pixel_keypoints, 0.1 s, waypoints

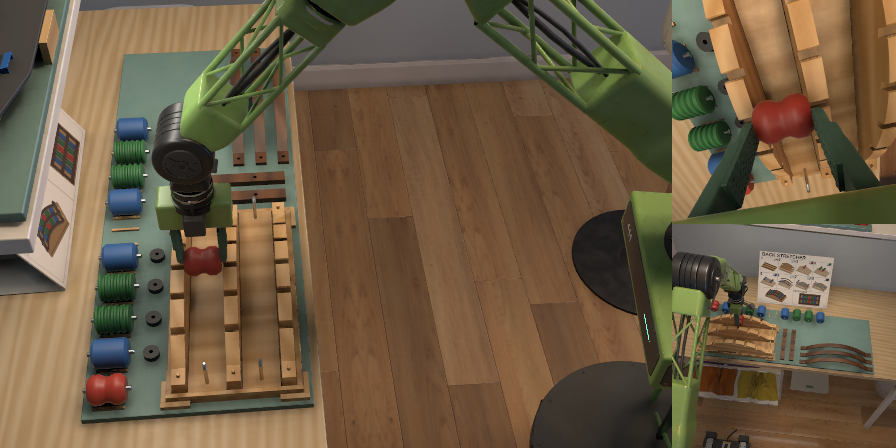R -216 51 1434, -1 68 73, 100 -5 6, 57. Base. Camera 2001, 1 -68 -73

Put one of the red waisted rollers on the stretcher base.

R358469501345548501387544501 B500500500
